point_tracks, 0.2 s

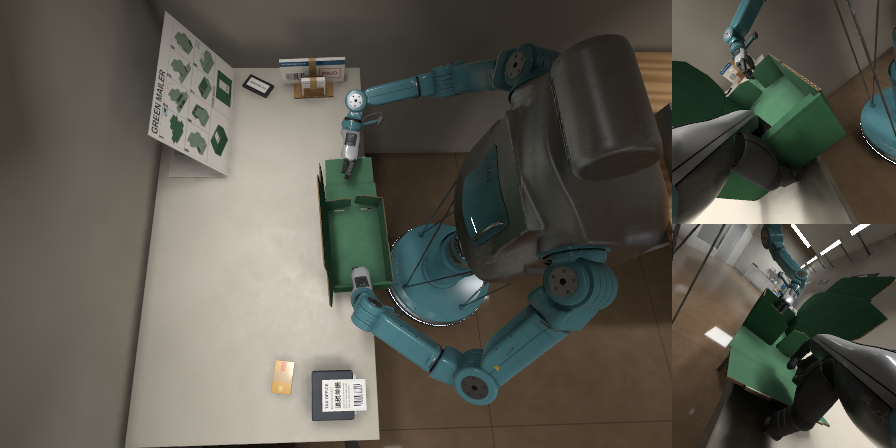R 41 -172 1323, -9 62 78, -17 76 -63, 31, tips 16 15 107, 16 79 108, 6 44 74. L 72 184 1209, -3 33 94, 15 94 -32, 14, tips 14 -28 125, 20 -53 123, 5 -60 123. Base. Camera 1218, 3 -32 -95
0: (352.0, 141.8, 1.230)
1: (348.8, 165.2, 1.339)
2: (346.4, 175.8, 1.307)
3: (0.016, 0.015, 0.107)
4: (0.016, 0.079, 0.108)
5: (0.006, 0.044, 0.074)
10: (363.1, 276.2, 1.096)
11: (360.0, 290.0, 1.204)
12: (358.1, 278.9, 1.215)
13: (0.014, -0.028, 0.125)
14: (0.020, -0.053, 0.123)
15: (0.005, -0.060, 0.123)
base: (0.000, 0.000, 0.000)

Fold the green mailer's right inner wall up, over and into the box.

0: (352.0, 141.3, 1.217)
1: (348.8, 165.4, 1.326)
2: (346.3, 175.8, 1.293)
10: (362.8, 276.7, 1.109)
11: (359.6, 288.2, 1.219)
12: (358.5, 281.7, 1.225)
13: (0.016, -0.044, 0.121)
14: (0.021, -0.055, 0.123)
15: (0.004, -0.061, 0.124)
